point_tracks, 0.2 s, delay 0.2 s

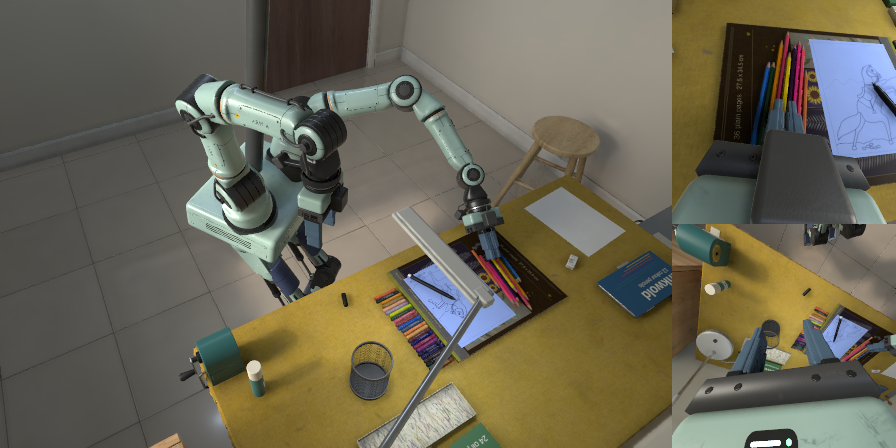R -28 11 903, -2 68 73, 39 -66 63, 52. L 432 83 1284, 25 96 -9, -94 23 -24, 7. Camera 1015, 2 -68 -73
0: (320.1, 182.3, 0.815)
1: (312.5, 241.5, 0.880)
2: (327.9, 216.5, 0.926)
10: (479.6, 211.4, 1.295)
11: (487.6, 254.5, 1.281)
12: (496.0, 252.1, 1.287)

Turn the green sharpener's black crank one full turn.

0: (286.7, 203.0, 0.824)
1: (286.9, 260.6, 0.886)
2: (297.2, 237.9, 0.929)
10: (471.8, 205.7, 1.257)
11: (478.6, 250.0, 1.242)
12: (485.5, 248.6, 1.245)
